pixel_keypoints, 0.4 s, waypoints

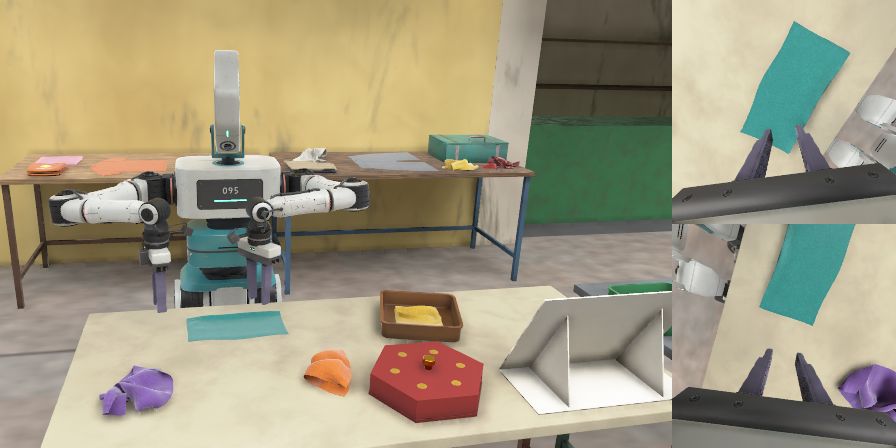R -473 214 1632, -4 95 30, 42 29 -86, 42. L -219 208 1730, -4 95 30, -76 -22 61, 43. Base. Camera 1606, 4 -95 -30

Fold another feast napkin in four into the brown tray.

R308559471307615473315630471 L412553488400610482423616494
